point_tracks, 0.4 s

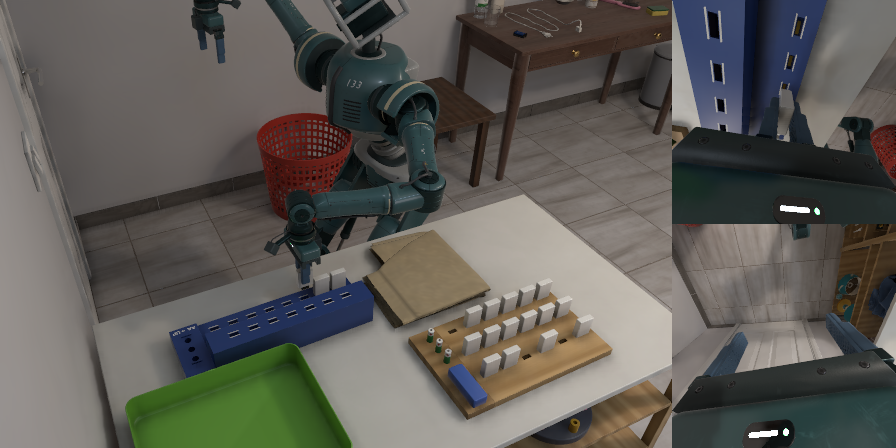R -363 -504 1840, 0 79 61, 57 51 -65, 110. L -80 127 1534, 0 79 61, -44 -55 71, 15. Base. Camera 1141, 0 -79 -61
0: (206.2, 10.1, 1.767)
1: (201.7, 43.9, 1.883)
2: (221.1, 58.4, 1.798)
10: (300.5, 236.7, 1.461)
11: (299.4, 270.6, 1.546)
12: (305.1, 279.3, 1.522)
base: (0.000, 0.000, 0.000)

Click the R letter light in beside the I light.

0: (206.3, 10.1, 1.767)
1: (201.8, 43.9, 1.883)
2: (221.2, 58.4, 1.798)
10: (301.4, 240.3, 1.467)
11: (301.2, 275.8, 1.548)
12: (304.5, 280.7, 1.534)
